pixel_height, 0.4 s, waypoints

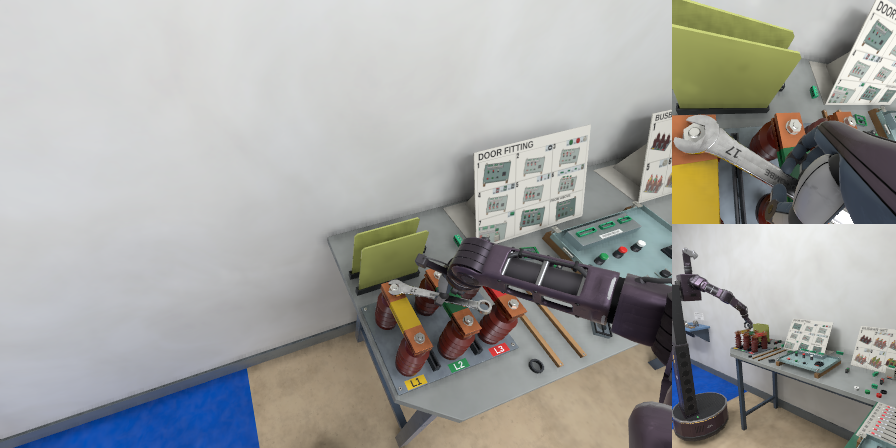R 218 637 344, -21 94 -27, 42 33 84, 5, tips 14 26 91, 15 49 90, 5 38 53, -9 36 48, -18 32 46. Base. Head -9 49. Camera 822, 0 75 66, 100 0 0

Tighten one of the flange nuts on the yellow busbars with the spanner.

R437299184500505500495t502509494i501493497m500500501r500500500l501500500 B500501500
